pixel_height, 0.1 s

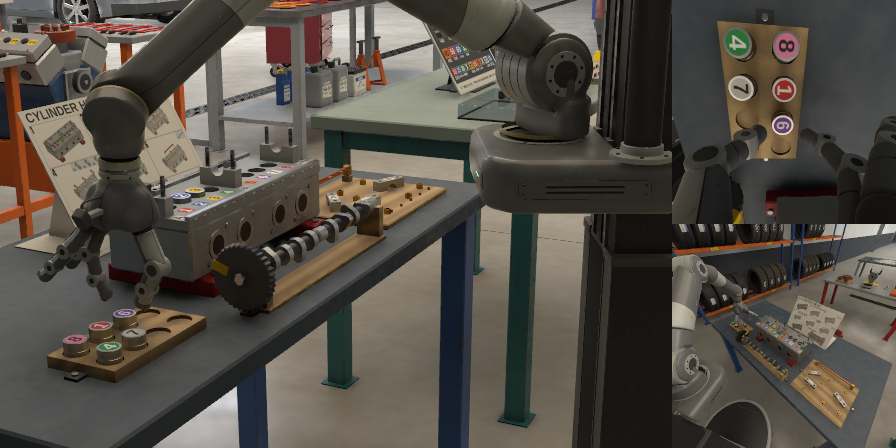R -323 540 1472, -5 100 2, -89 -5 46, 45, tips 0 -35 176, 30 123 159, 0 33 178, -30 124 157. Base. Camera 614, 0 29 96, 100 1 0

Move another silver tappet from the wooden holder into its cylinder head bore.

R122292070500500500501t500500500i500502498m500500500r500501500 B500500500
